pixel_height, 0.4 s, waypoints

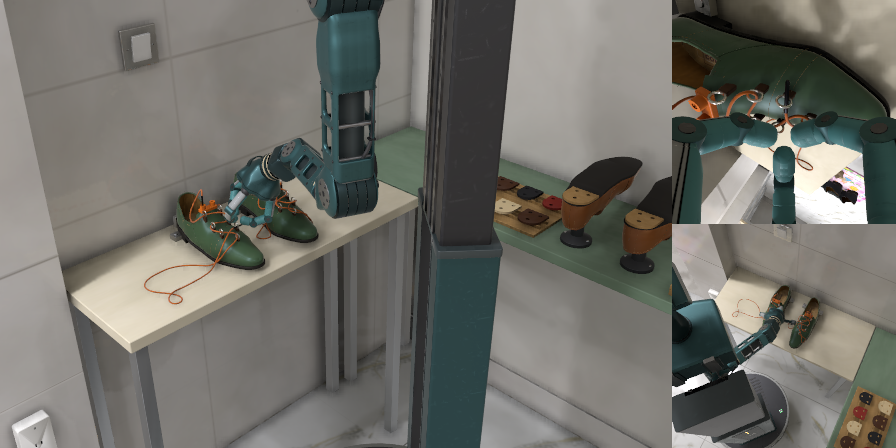R -230 843 1511, -53 85 1, 42 27 -87, 13, tips 0 -15 136, 13 8 136, -12 7 136. Base. Camera 934, -1 49 87, 100 1 0

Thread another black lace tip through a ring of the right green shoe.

R237217096525464487501t500499500i500501500m499501500 B500500500
